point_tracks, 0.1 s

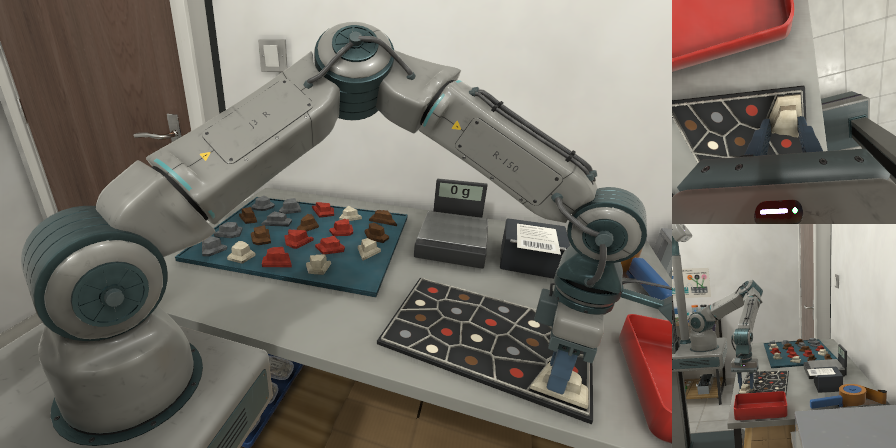R 304 201 542, 0 90 43, -52 37 -77, 37. Base. Camera 455, -1 -90 -43
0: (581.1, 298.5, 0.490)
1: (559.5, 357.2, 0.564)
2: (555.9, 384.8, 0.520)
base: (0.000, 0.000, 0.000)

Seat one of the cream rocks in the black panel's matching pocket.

0: (580.0, 301.9, 0.492)
1: (558.4, 362.2, 0.562)
2: (555.4, 385.0, 0.526)
